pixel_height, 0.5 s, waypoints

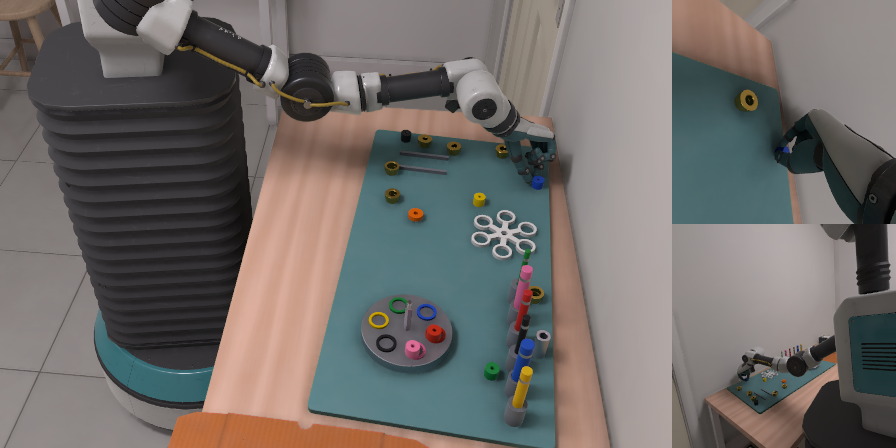R 379 939 1118, 24 91 -33, 82 0 58, 0, tips 15 42 124, 15 65 125, 6 43 74, -10 40 66, -21 40 59. Base. Camera 970, 0 69 72, 100 0 0

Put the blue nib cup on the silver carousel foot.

R534176030500500500523t499478500i500508500m500500501r500501500l500500500 B500500500
